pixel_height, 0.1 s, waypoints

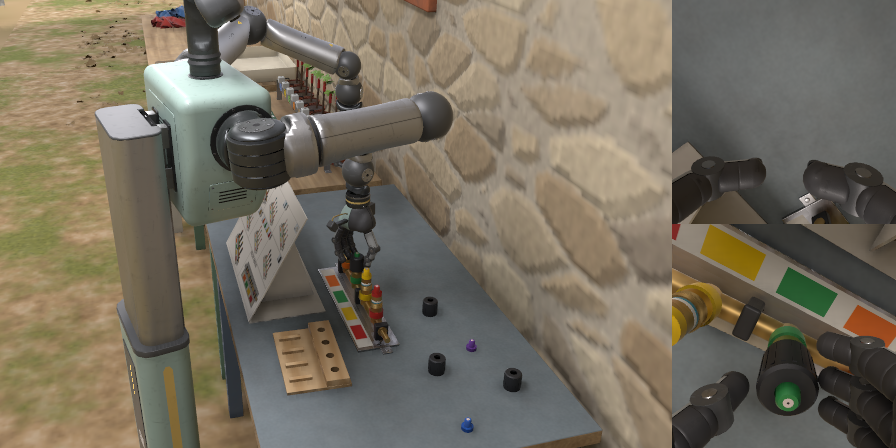R 52 890 1574, 1 100 -1, -73 1 68, 43, tips 0 -31 145, 23 29 147, 0 29 146, -23 29 147. L 37 807 1943, 1 100 0, 91 -1 -41, 20, tips 0 20 129, 23 -102 129, 0 -18 130, -23 -102 129. Base. Camera 1006, 0 45 89, 100 0 0

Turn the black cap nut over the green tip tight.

R356256116499470501499t500500500i500500500m500500500r500500500 L349169198500500500500t500500499i500500500m500501500r500500500 B499500500
